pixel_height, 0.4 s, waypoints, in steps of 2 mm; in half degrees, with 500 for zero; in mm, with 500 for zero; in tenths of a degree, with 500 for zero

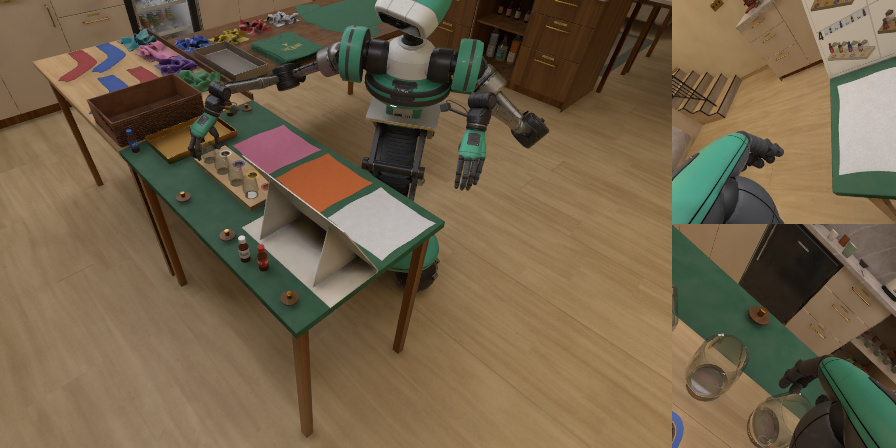R -456 909 1330, 0 100 1, -67 1 -74, 75, tips 15 2 124, 24 91 125, 6 91 125, -10 40 66, -21 40 59. L 398 799 1067, 0 100 0, 27 0 96, 96, tips 15 12 123, 21 -106 124, 4 -106 125, -12 -107 122, -28 -104 102. Base. Camera 1792, 1 69 72, 100 -2 0

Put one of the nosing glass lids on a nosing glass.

R205136471500502500501t500500500i500500500m500500500r500500500l500499501 B500500500
